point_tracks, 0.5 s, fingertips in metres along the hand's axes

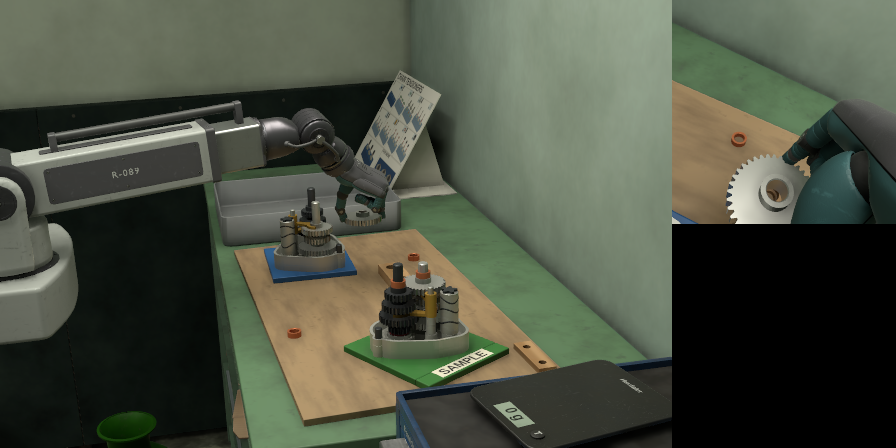R 56 -19 1831, -4 82 58, 99 -6 16, 36, tips 15 6 123, 15 82 123, 7 32 70, -8 29 65, -17 31 57. Base. Camera 695, -4 -95 -31
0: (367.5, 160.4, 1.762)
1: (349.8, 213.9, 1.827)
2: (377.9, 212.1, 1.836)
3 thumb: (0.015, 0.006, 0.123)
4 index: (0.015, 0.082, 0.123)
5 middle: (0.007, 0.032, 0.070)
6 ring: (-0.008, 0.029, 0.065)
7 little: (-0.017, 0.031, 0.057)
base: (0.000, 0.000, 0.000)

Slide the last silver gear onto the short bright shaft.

0: (352.1, 143.6, 1.787)
1: (333.7, 198.5, 1.841)
2: (351.4, 195.5, 1.861)
3 thumb: (0.017, 0.028, 0.120)
4 index: (0.017, 0.062, 0.122)
6 ring: (-0.008, 0.028, 0.064)
7 little: (-0.016, 0.031, 0.058)
